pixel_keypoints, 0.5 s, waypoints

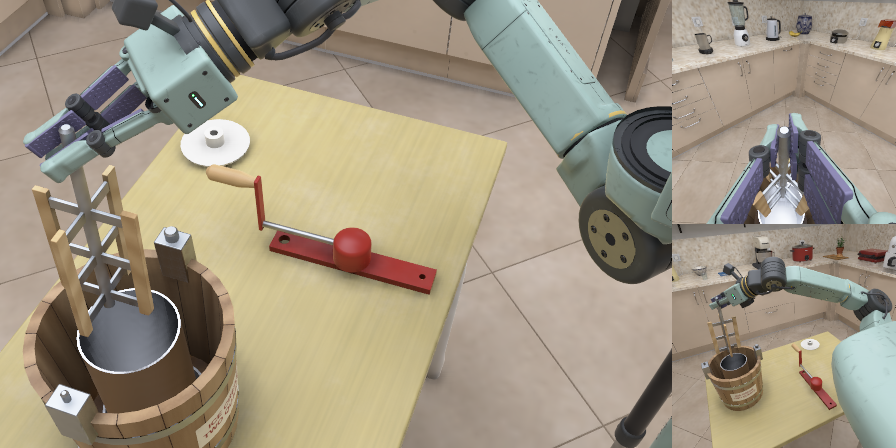R -226 -57 623, -82 57 6, -43 -69 58, 10. Base. Camera 887, 0 -66 -75

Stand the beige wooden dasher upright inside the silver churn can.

R360480675269597692265575680 B500500500
